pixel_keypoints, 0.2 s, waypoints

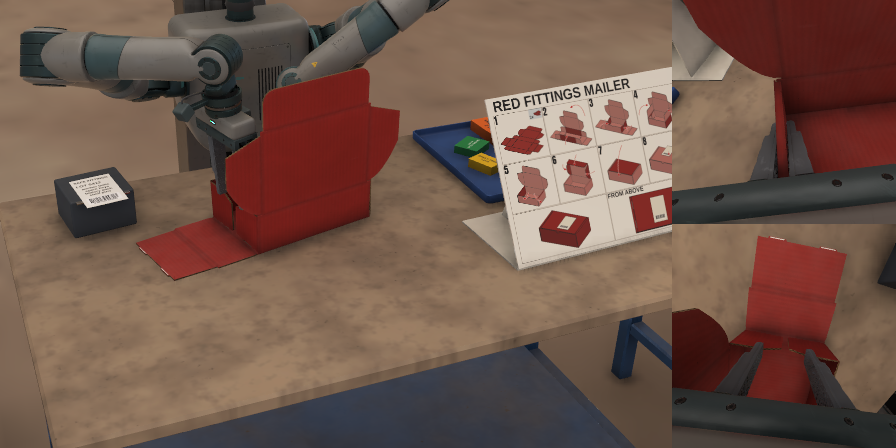R -184 -54 1789, 5 85 52, -60 -39 70, 64. L 37 -49 1920, 44 87 -23, -81 28 -52, 10. Base. Camera 917, 1 -87 -49

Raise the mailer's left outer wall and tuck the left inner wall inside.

R392375503412477502386449504 L491398505515475504525470502 B500500500
